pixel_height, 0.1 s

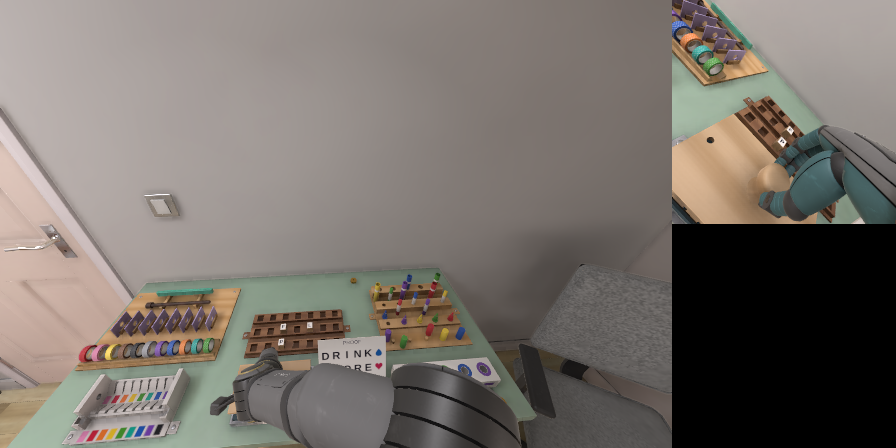R -161 611 267, -3 100 0, -12 0 99, 25, tips 13 19 105, 18 58 105, 4 57 105. Base. Camera 723, 0 53 85, 100 0 0

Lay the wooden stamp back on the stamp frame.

R269375111500500500485t501514497i500491498m500496498 B500500500
